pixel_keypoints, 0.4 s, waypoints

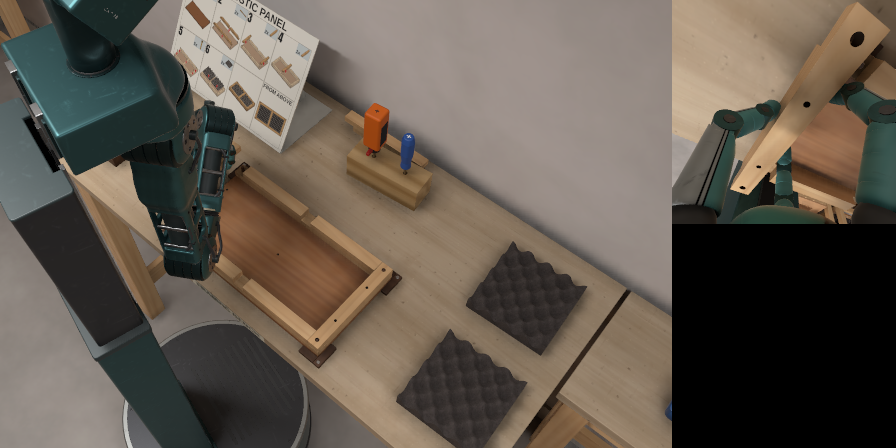R -301 -123 1607, -4 51 86, 76 58 -30, 60, tips 0 -12 154, 44 25 152, -45 26 152. Base. Camera 1351, 0 -55 -84

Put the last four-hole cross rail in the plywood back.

R371390496367425494387449497t500529482i486492498m515492498 B500500500
